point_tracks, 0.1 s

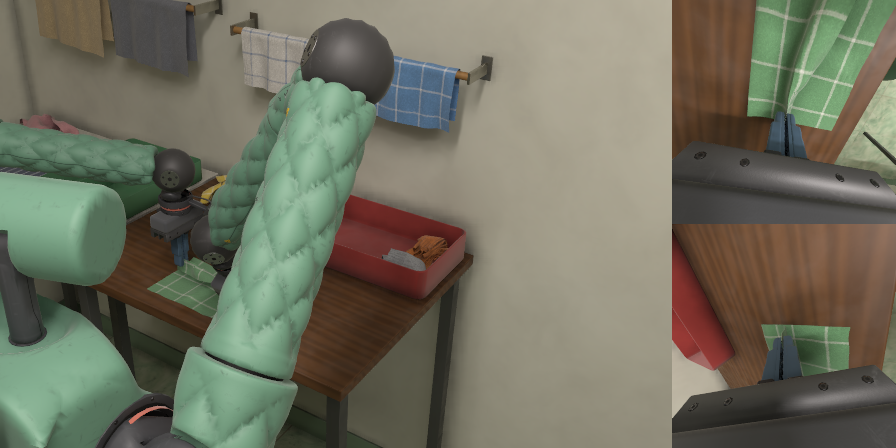R -155 139 1522, 28 54 80, -48 79 -37, 2. L -331 75 1648, -2 88 48, -56 39 -73, 2. Camera 903, 2 -88 -48
0: (233.6, 262.9, 1.426)
1: (259.6, 288.6, 1.526)
2: (253.8, 297.7, 1.518)
10: (175.6, 208.2, 1.590)
11: (176.4, 260.1, 1.640)
12: (183.8, 255.7, 1.656)

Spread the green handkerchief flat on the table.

0: (233.0, 263.1, 1.425)
1: (259.4, 288.4, 1.525)
2: (253.3, 298.0, 1.517)
10: (175.3, 208.5, 1.590)
11: (176.0, 260.4, 1.639)
12: (183.7, 255.8, 1.656)
